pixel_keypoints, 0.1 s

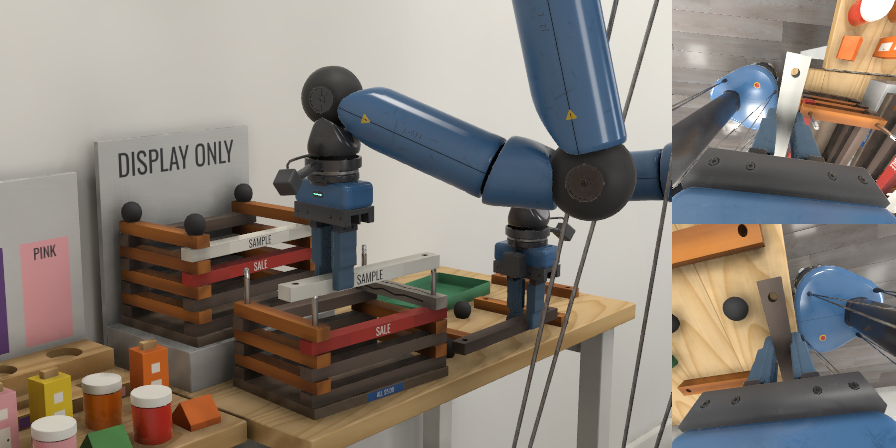R 304 152 1706, 1 98 20, 73 13 -67, 23. L -2 66 1323, 1 98 20, -67 -14 73, 23. Base. Camera 1323, -1 -98 -19

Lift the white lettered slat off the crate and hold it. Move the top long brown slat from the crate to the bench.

R688548502680655498691658507 L496436500492575494503579506 B500500500
